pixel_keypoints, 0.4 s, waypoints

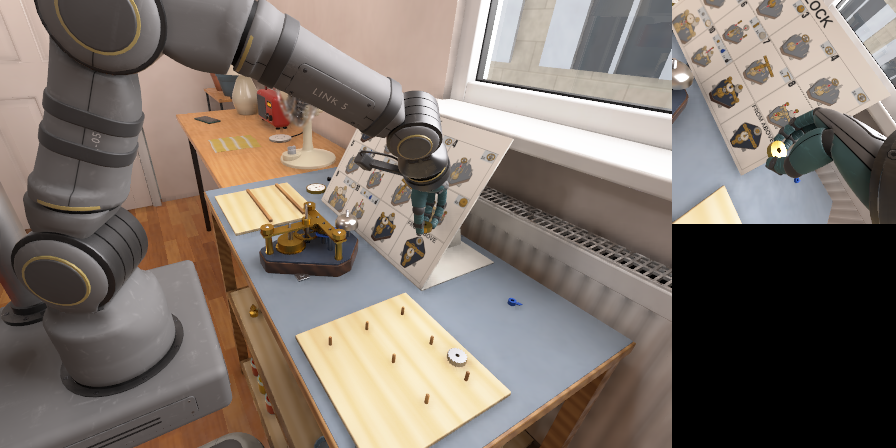R 150 1 592, 0 87 50, 64 -38 66, 20, tips 13 23 105, 20 55 105, 5 56 105. Base. Camera 428, 1 -87 -50

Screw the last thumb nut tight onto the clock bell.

R523350653519447645522440631t501504499i500496499m500499500
